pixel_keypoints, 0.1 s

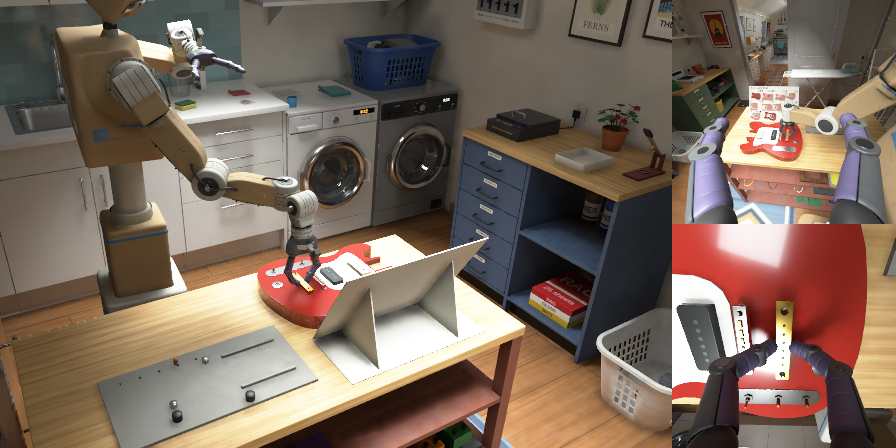R -96 159 1699, -2 89 45, -86 21 -46, 12, tips 0 -16 144, 0 13 145. L -342 -442 1776, 60 55 -58, -78 26 -56, 126, tips 0 75 146, 0 -74 147. Base. Camera 979, 3 -89 -46

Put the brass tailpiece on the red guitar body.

R465528500468582498462585501t500510496i500486494 L364250500361279500405270500 B500500500
